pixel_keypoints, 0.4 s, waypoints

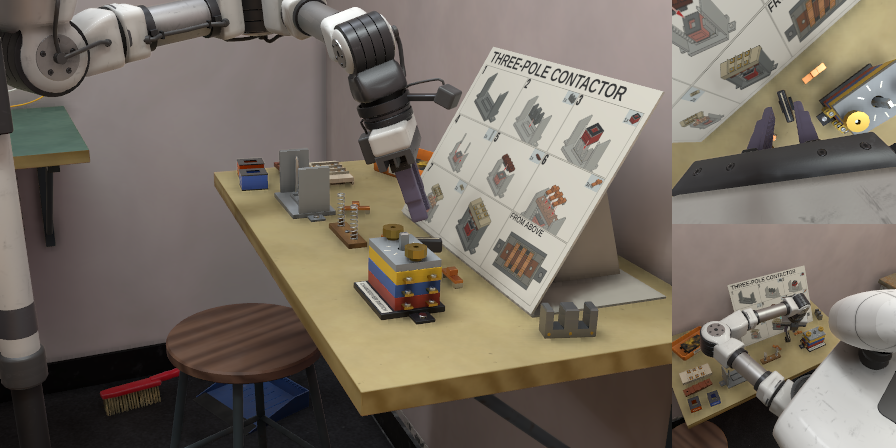R 109 -22 1127, 33 90 29, -16 35 -92, 28. Base. Camera 424, 0 -95 -32

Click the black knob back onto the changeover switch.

R551399514580513514581531513 B500500500
